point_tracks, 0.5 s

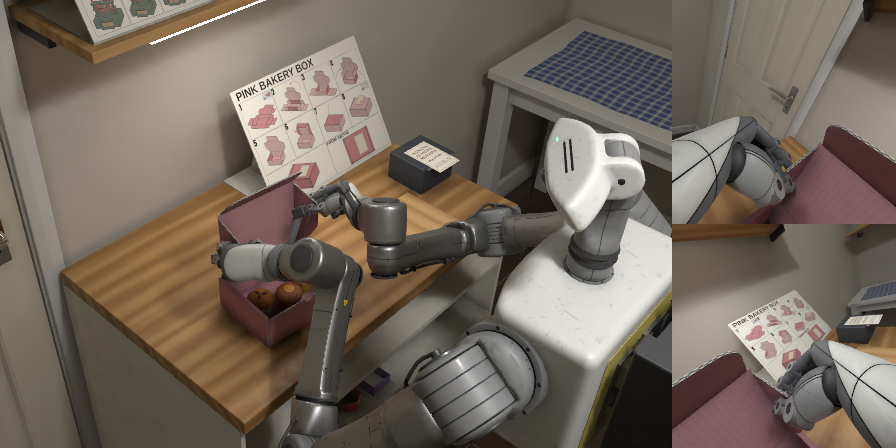R -54 -33 1649, -82 25 52, 29 -59 75, 0, tips 17 44 133, 25 60 135, 7 58 134, -11 45 61. L -191 48 1540, -25 -9 96, 96 -15 23, 0, tips 17 -43 133, 26 -60 135, 7 -58 134, -11 -46 60. Base. Camera 2040, 3 -78 -62
0: (357.6, 190.8, 1.587)
1: (306.6, 209.6, 1.642)
2: (309.8, 203.9, 1.657)
3: (0.017, 0.044, 0.133)
4: (0.025, 0.060, 0.135)
5: (0.007, 0.058, 0.134)
6: (-0.011, 0.045, 0.061)
10: (242.6, 256.5, 1.424)
11: (239.0, 247.6, 1.542)
12: (228.5, 249.3, 1.537)
13: (0.017, -0.043, 0.133)
14: (0.026, -0.060, 0.135)
15: (0.007, -0.058, 0.134)
16: (-0.011, -0.046, 0.060)
base: (0.000, 0.000, 0.000)

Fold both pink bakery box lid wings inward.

0: (359.5, 202.1, 1.583)
1: (307.0, 218.8, 1.634)
2: (310.1, 213.1, 1.650)
3: (0.019, 0.062, 0.126)
4: (0.023, 0.047, 0.131)
5: (0.006, 0.049, 0.130)
6: (-0.011, 0.047, 0.060)
10: (244.8, 266.9, 1.425)
11: (245.7, 254.5, 1.544)
12: (235.2, 255.5, 1.540)
13: (0.019, -0.062, 0.125)
14: (0.023, -0.048, 0.131)
15: (0.006, -0.049, 0.130)
16: (-0.012, -0.046, 0.060)
